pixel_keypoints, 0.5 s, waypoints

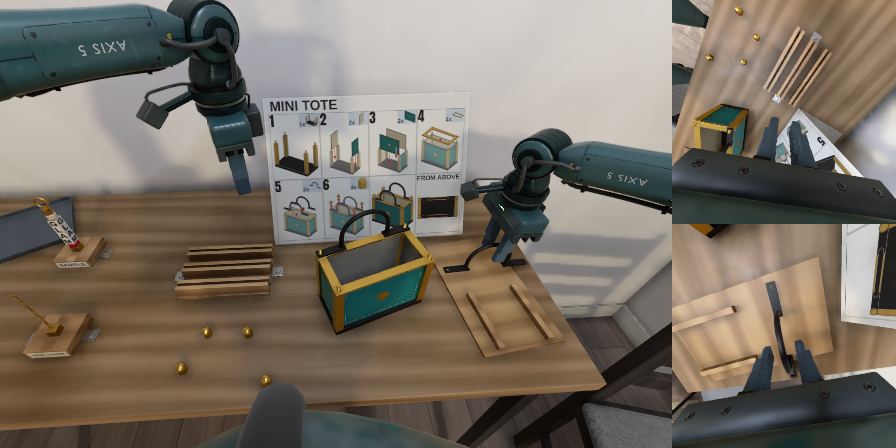R 304 47 620, 0 73 69, -13 -68 72, 31. L -148 -66 504, 0 73 69, -39 -63 67, 17. Base. Head -9 43. Camera 521, 0 -73 -69

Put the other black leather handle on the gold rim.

R680463500658540518654529483 B500500500 E500500
